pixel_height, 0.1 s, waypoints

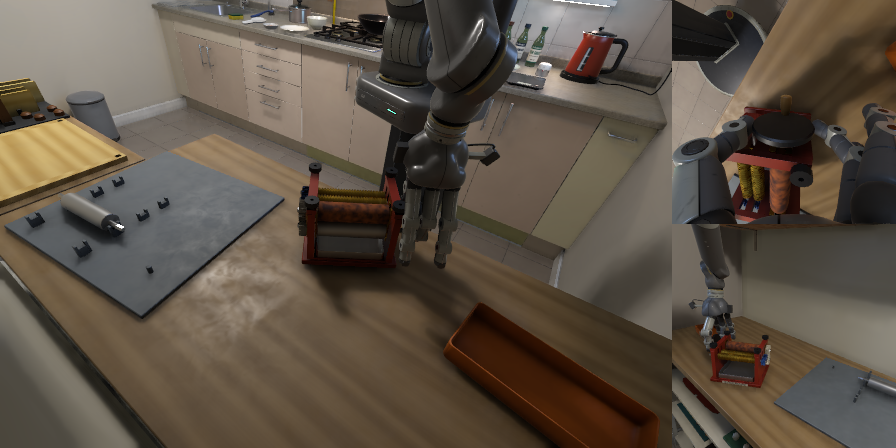R 173 367 478, -1 99 15, 0 15 -99, 76, tips 0 -51 176, 30 108 170, 0 48 178, -30 106 171. Base. Camera 480, 4 65 76, 100 -7 0

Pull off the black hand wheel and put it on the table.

R416212113500500499486t500532493i500490506m500452485r500494504 B501500500
